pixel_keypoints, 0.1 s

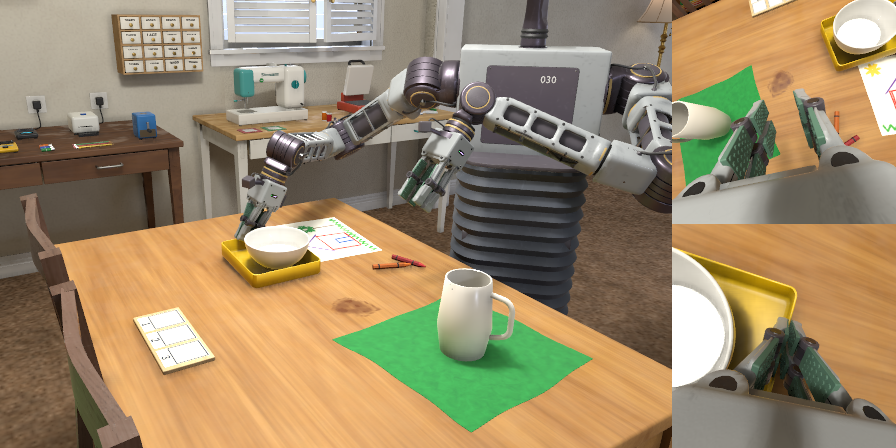R -218 27 1453, -42 90 8, -53 -31 79, 3. L 169 -57 1227, -54 84 -4, -51 -30 80, 36. Camera 571, 1 -94 -34

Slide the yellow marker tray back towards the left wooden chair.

R420448501401515502398512498 L611385500
